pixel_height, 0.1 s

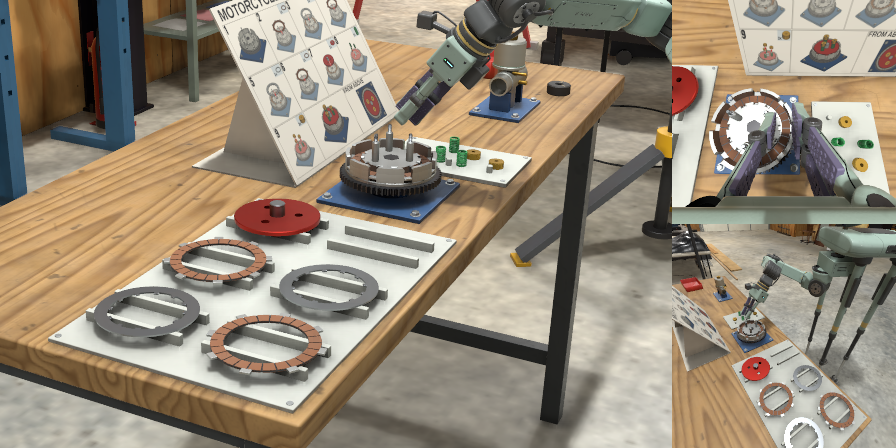R 123 511 1615, -55 79 27, 43 -1 90, 20. Base. Camera 626, 1 40 92, 100 -2 0

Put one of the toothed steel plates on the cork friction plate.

R404105135500503500500 B500500500
